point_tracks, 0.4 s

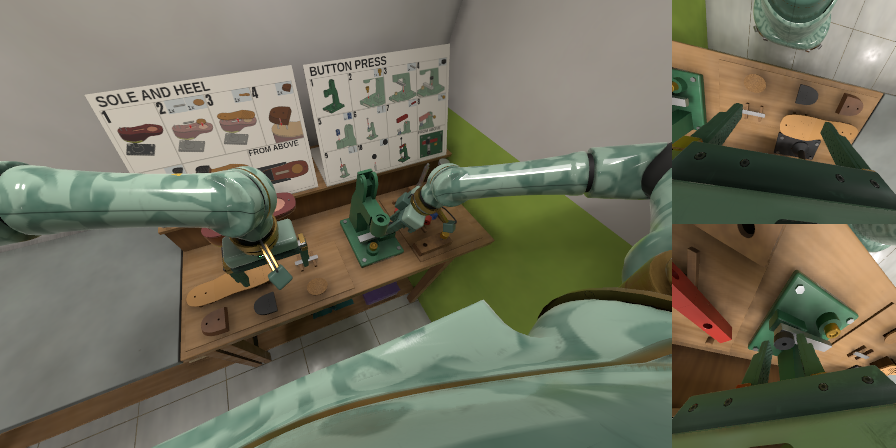R 162 0 647, -37 39 84, -42 74 -53, 35. L -121 92 450, 0 58 81, -94 29 -20, 110. Base. Camera 600, 0 -59 -81
0: (419.9, 203.5, 0.546)
1: (393.8, 216.0, 0.662)
2: (388.4, 230.1, 0.632)
10: (257.8, 237.2, 0.352)
11: (241.7, 279.9, 0.436)
12: (305.9, 258.4, 0.463)
base: (0.000, 0.000, 0.000)

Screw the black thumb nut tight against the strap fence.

0: (416.5, 192.1, 0.569)
1: (386.1, 215.8, 0.662)
2: (395.4, 230.3, 0.632)
10: (257.8, 237.2, 0.352)
11: (241.7, 280.0, 0.436)
12: (305.9, 258.5, 0.463)
